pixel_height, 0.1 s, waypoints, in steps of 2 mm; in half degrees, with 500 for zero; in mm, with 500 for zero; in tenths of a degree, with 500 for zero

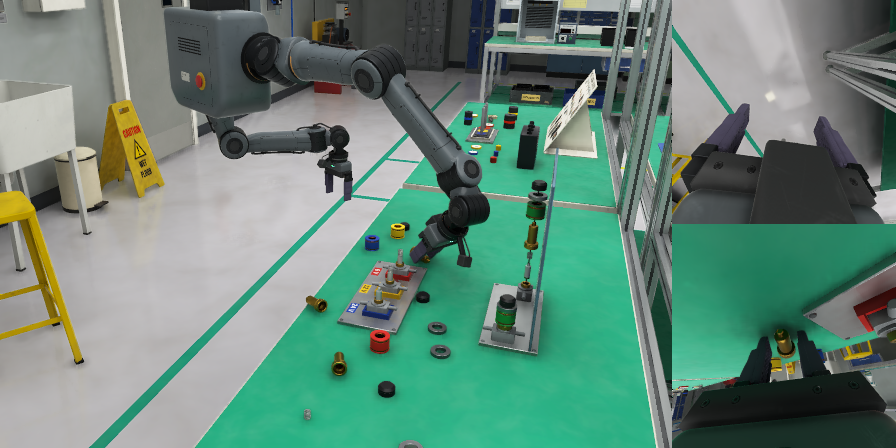R 213 648 1360, -36 77 53, -82 0 -57, 38. L 11 763 2108, 0 100 0, 62 0 -78, 94. Base. Camera 1468, 0 39 92, 100 0 0

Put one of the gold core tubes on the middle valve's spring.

R422253410499500500462 B500500500
